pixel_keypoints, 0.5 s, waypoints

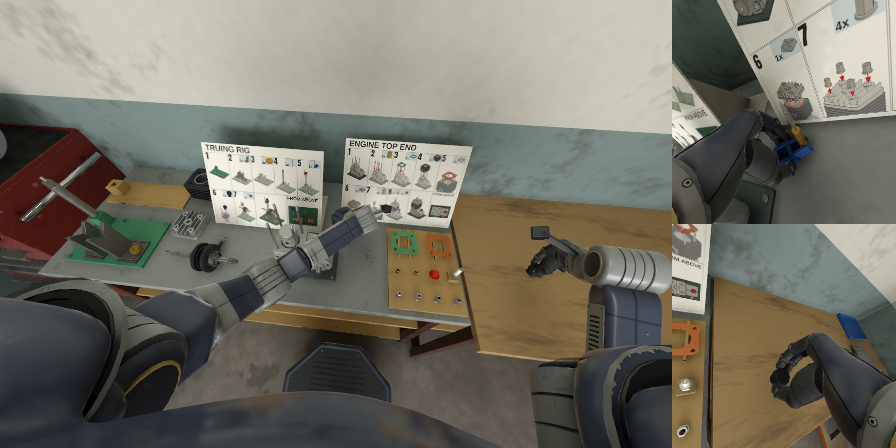R 508 110 566, 0 57 82, 69 -60 41, 21, tips 15 27 124, 23 63 125, 6 64 125, -10 43 56, -22 42 51. L 41 15 851, 0 56 83, 43 75 -51, 28, tips 15 -24 124, 24 -67 126, 6 -68 125, -9 -40 61, -20 -40 54. Base. Camera 730, 0 -57 -82

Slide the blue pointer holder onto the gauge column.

R745510472700554481702543472t499516495i499494498m500491496r500500500l501499501 L511467470512504478508493469t503471490i498517495m500511496r499499496l500499497
